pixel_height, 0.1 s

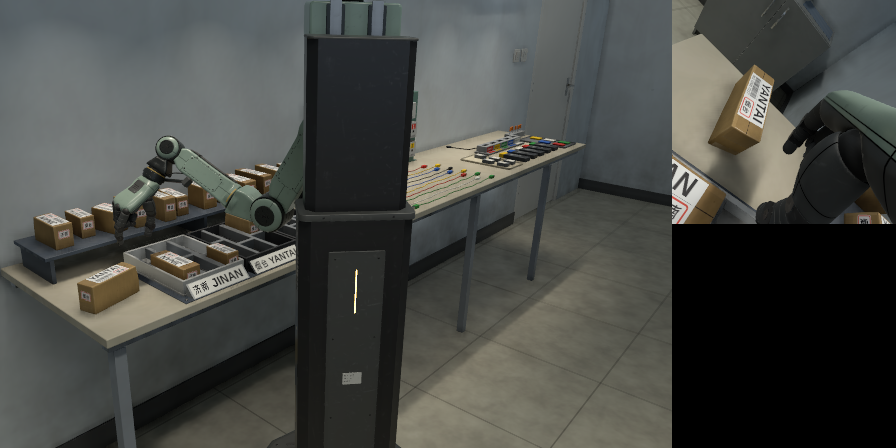R -552 614 1579, -14 98 12, -65 0 -76, 44, tips 20 13 149, 19 99 150, 8 53 87, -13 48 78. Base. Camera 666, 1 34 94, 100 -3 0

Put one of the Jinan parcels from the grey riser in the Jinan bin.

R116227067506500509499t500500500i500500500m500499503r500500502 B500500500
